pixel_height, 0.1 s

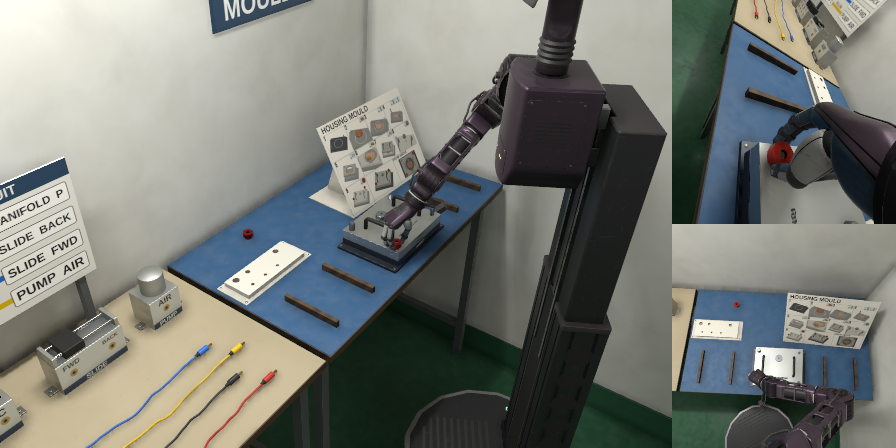R 165 994 1347, 0 100 -1, -93 0 -36, 21, tips 8 22 104, 21 54 105, 10 58 105, -8 36 47, -18 35 42. Base. Camera 1070, 0 57 82, 100 0 0

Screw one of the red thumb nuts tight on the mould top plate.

R396241077501510500485t515539478i496483493m495475487r500500500l501499501 B500500500
